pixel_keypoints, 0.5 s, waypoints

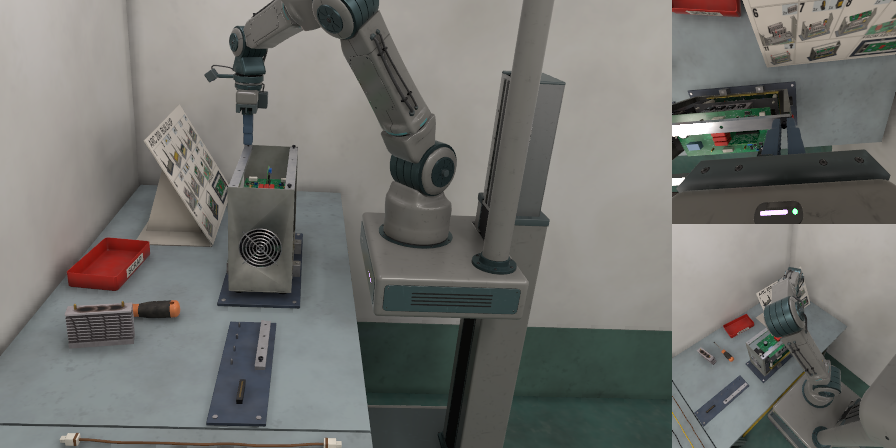R -211 -205 1460, -6 92 38, -4 -38 92, 8. Base. Camera 639, 6 -92 -38

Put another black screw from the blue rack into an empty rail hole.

R412298500411375502412371498 B500500500
